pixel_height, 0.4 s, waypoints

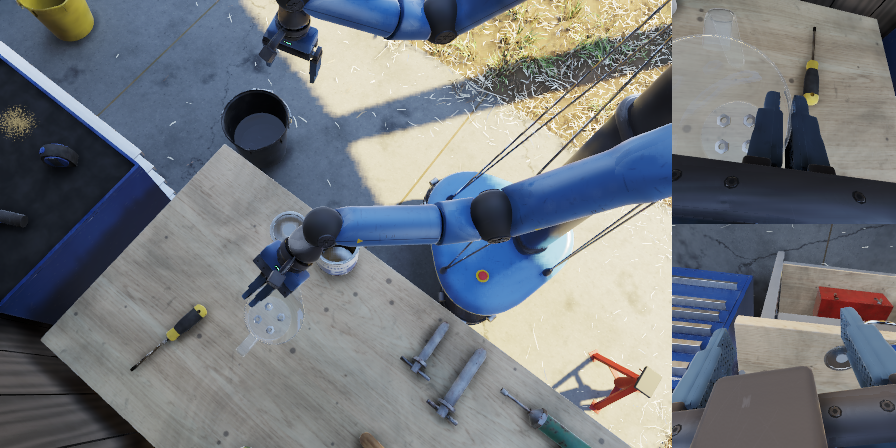R -102 977 688, -9 99 -4, 93 7 -37, 94. L -170 1016 180, -64 62 -45, -66 -16 73, 10. Camera 1222, 0 95 31, 100 0 0

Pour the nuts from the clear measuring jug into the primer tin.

R291066245 L255264228512477522490
